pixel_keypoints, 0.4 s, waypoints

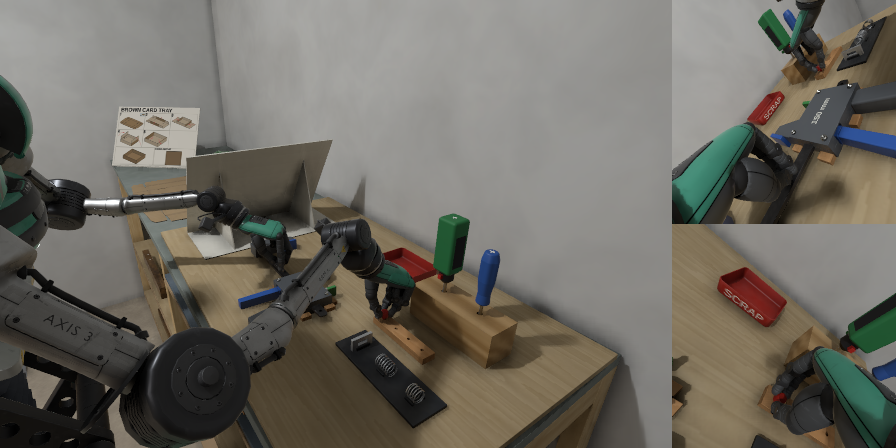R 94 170 763, -1 91 41, 84 -22 50, 7, tips 15 35 124, 24 55 125, 7 59 125, -10 43 56, -22 42 51. L -136 99 935, 27 89 37, -96 21 19, 0, tips 15 -48 122, 24 -51 126, 5 -48 124, -10 -43 56, -22 -42 51. Base. Camera 508, 0 -92 -40

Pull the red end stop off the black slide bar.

R552546505544628507552624502t501519493i498492497m499489495r500500500l501499501 L426494501439562501447559501t502487494i497510496m500507497r500500500l501501501 B500500500
